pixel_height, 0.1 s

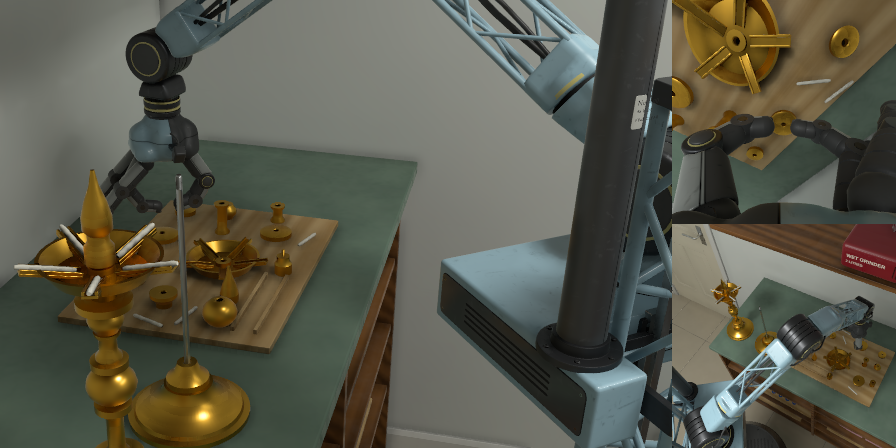R -273 668 1453, -1 100 1, -93 0 -37, 19, tips 0 -24 156, 30 123 159, 0 18 157, -30 122 159. Base. Camera 756, 1 43 90, 100 -3 0

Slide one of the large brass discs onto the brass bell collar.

R165208087500500500506t500494504i500500500m500508504 B500500500
